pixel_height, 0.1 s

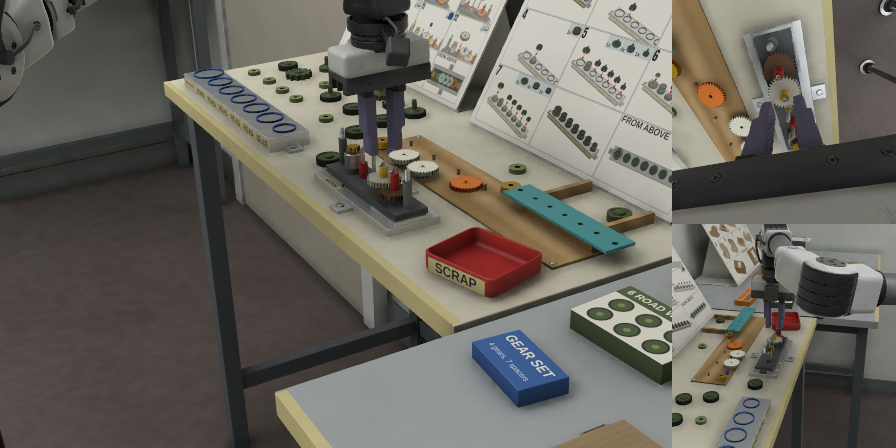R 32 419 1100, 0 100 0, -90 0 -44, 22. Camera 508, -2 43 90, 100 6 0

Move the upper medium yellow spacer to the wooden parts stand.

R382143084500500500500
